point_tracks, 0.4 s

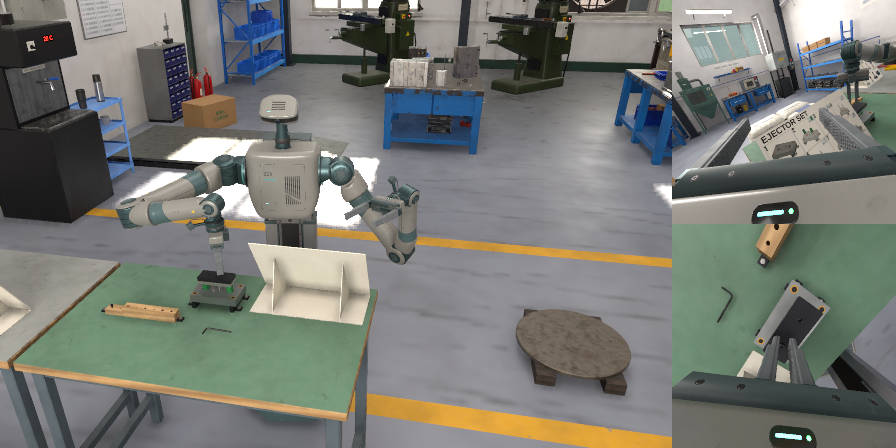R -426 168 1965, 1 90 44, -24 -42 88, 17. L 90 -16 1901, -72 37 -59, -68 -20 71, 128. Base. Camera 2002, -1 -90 -44
0: (215.6, 239.8, 1.913)
1: (219.3, 271.3, 1.949)
2: (218.8, 266.3, 1.981)
10: (382.9, 206.7, 1.972)
11: (345.9, 214.6, 1.954)
12: (375.5, 222.7, 1.849)
base: (0.000, 0.000, 0.000)

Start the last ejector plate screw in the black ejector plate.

0: (188.1, 242.8, 1.904)
1: (194.6, 274.1, 1.942)
2: (190.1, 269.6, 1.971)
10: (382.7, 206.7, 1.972)
11: (345.6, 214.6, 1.954)
12: (375.2, 222.6, 1.849)
